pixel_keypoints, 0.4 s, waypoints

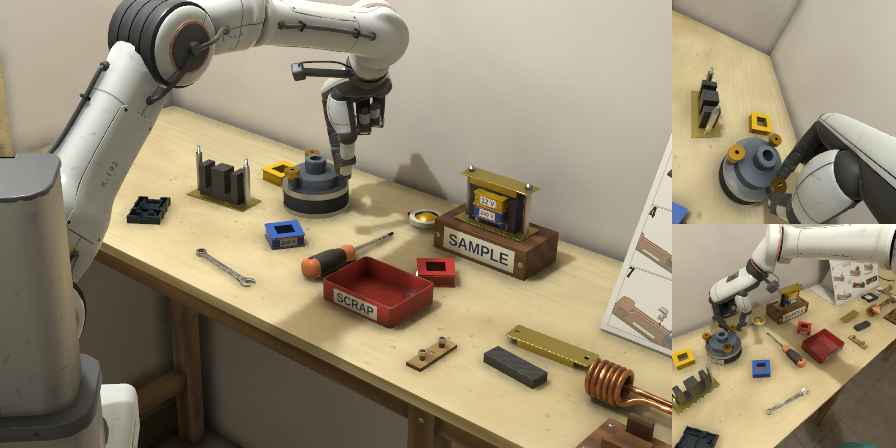R 11 -102 1856, 1 90 44, -20 -43 88, 8, tips 22 46 176, 22 87 179, 10 64 90, -14 60 80, -31 59 73. Base. Camera 799, 1 -90 -43

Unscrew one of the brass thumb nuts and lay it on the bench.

R506305499509411502503404497t500510497i502486496m500500500r500500500l501499500 B500500500
